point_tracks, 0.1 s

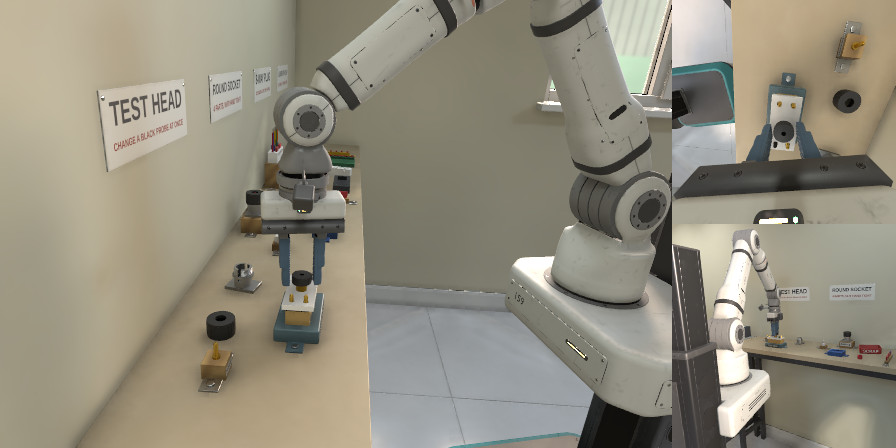R -50 74 655, -4 94 35, -99 2 -17, 34. Base. Camera 378, 5 -94 -35
0: (301.7, 194.3, 0.613)
1: (319.0, 273.5, 0.659)
2: (281.7, 275.0, 0.651)
base: (0.000, 0.000, 0.000)

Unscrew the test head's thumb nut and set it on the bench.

0: (301.7, 194.0, 0.612)
1: (317.6, 277.5, 0.647)
2: (283.5, 270.3, 0.663)
